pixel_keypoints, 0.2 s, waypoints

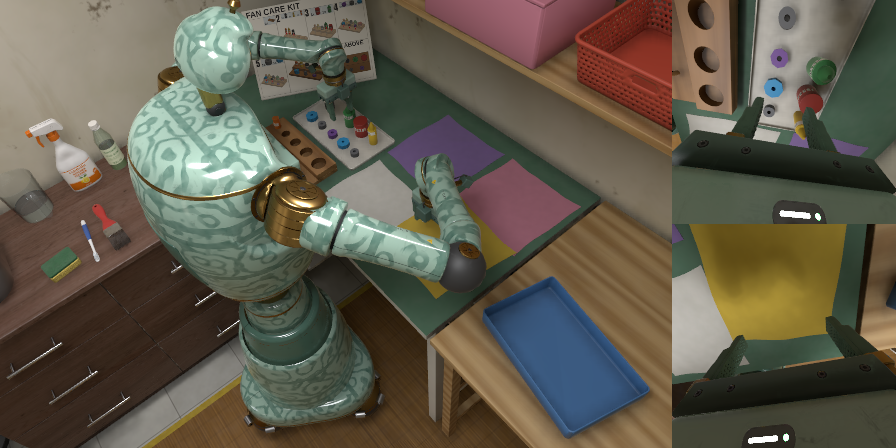R 248 12 1364, 14 60 79, 59 59 -56, 110. L 16 -347 1674, 15 60 79, 80 -54 26, 55. Base. Camera 1237, -14 -60 -79

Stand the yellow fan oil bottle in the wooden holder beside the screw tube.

R597460500 L512286493527324493508342493 B500500500
